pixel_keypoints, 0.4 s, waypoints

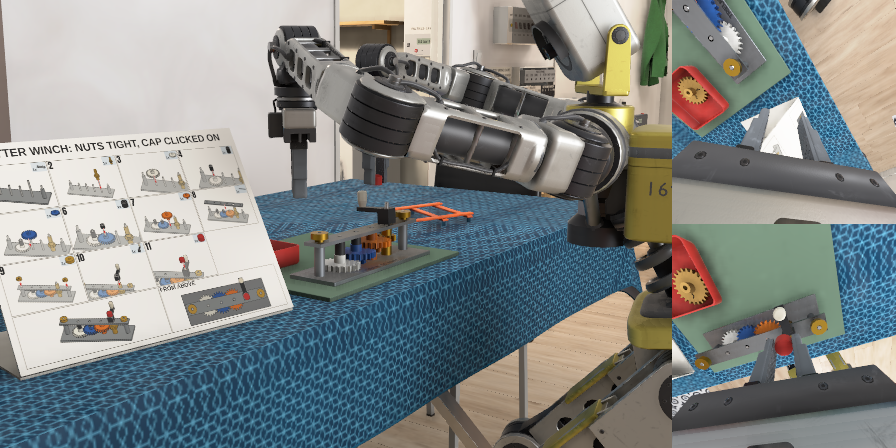R 72 -86 1577, 0 98 19, 68 -14 72, 23. L -56 -55 1303, 1 98 19, 8 19 -98, 41. Base. Camera 367, 0 -98 -19

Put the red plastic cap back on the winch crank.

R550352497547450502553448492 L461325501463449501462440501 B499500500
